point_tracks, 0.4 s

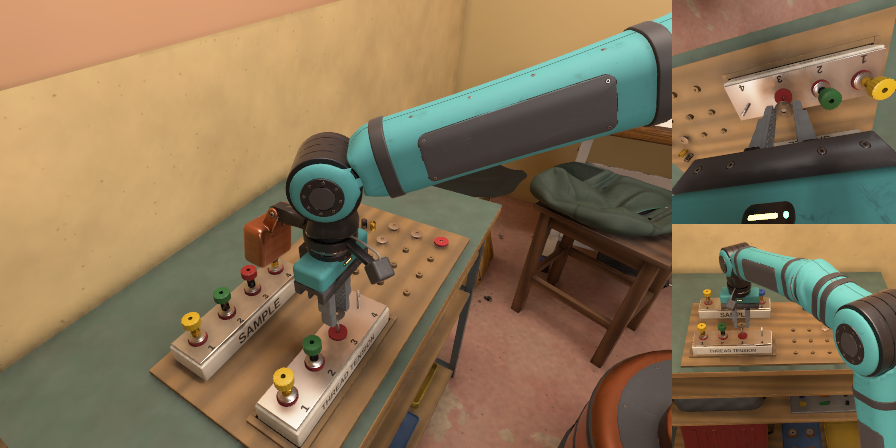R 0 127 592, 4 81 59, -55 51 -66, 25. Camera 1279, -4 -81 -59
0: (330.6, 246.0, 0.522)
1: (343.0, 299.1, 0.607)
2: (326.2, 318.8, 0.578)

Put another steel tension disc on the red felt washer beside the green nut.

0: (331.6, 248.9, 0.526)
1: (339.2, 306.5, 0.603)
2: (331.8, 315.3, 0.590)
